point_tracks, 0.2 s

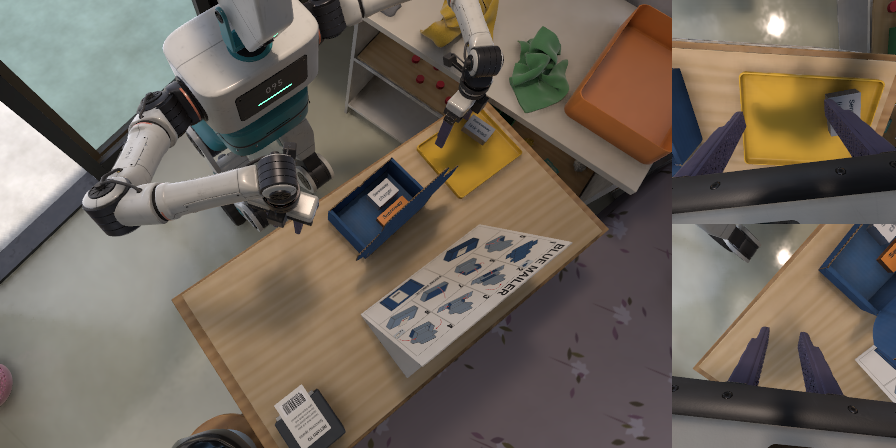R -107 0 930, -5 30 95, 95 30 -5, 40. L 323 -263 1154, -1 35 94, 66 -70 27, 109. Base. Camera 1113, 5 -30 -95
0: (282.9, 204.7, 0.816)
1: (274.0, 219.1, 0.932)
2: (299.7, 227.3, 0.929)
10: (465.0, 100.4, 1.042)
11: (465.7, 112.8, 1.171)
12: (438.1, 142.8, 1.137)
base: (0.000, 0.000, 0.000)

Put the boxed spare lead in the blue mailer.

0: (283.0, 204.8, 0.816)
1: (274.0, 219.3, 0.932)
2: (299.7, 227.5, 0.929)
10: (484.9, 93.2, 1.057)
11: (482.2, 104.6, 1.187)
12: (456.3, 135.0, 1.153)
